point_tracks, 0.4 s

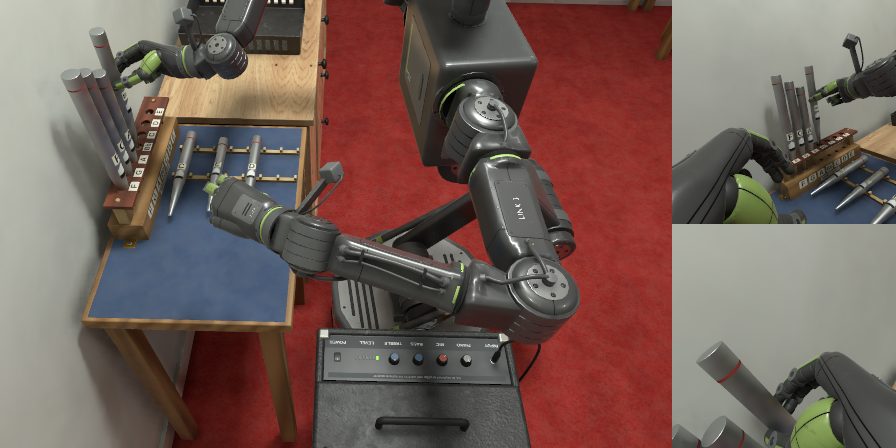R -420 -278 1026, -82 56 -5, -50 -68 54, 20, tips 15 27 124, 23 61 125, 6 62 125, -10 43 56, -22 42 51. L -156 -39 873, -22 0 98, 85 49 19, 36, tips 15 -21 124, 24 -73 125, 6 -72 126, -10 -40 66, -21 -39 59. Base. Camera 1717, 1 -62 -79
0: (168.1, 43.2, 1.032)
1: (118.2, 83.2, 1.015)
2: (112.3, 72.0, 1.036)
3: (0.015, 0.027, 0.124)
4: (0.023, 0.061, 0.125)
5: (0.006, 0.062, 0.125)
6: (-0.010, 0.043, 0.056)
7: (-0.022, 0.042, 0.051)
10: (242.7, 195.7, 0.756)
11: (254.3, 207.9, 0.878)
12: (223.7, 190.6, 0.867)
13: (0.015, -0.021, 0.124)
14: (0.024, -0.073, 0.125)
15: (0.006, -0.072, 0.126)
16: (-0.010, -0.040, 0.066)
17: (-0.021, -0.039, 0.059)
base: (0.000, 0.000, 0.000)

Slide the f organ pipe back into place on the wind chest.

0: (169.2, 47.1, 1.038)
1: (118.4, 84.7, 1.025)
2: (114.8, 77.7, 1.038)
3: (0.017, 0.048, 0.118)
4: (0.022, 0.050, 0.122)
5: (0.006, 0.051, 0.121)
6: (-0.010, 0.042, 0.056)
7: (-0.021, 0.041, 0.051)
10: (242.8, 195.7, 0.755)
11: (254.4, 207.8, 0.878)
12: (223.8, 190.5, 0.867)
16: (-0.010, -0.040, 0.065)
17: (-0.022, -0.040, 0.059)
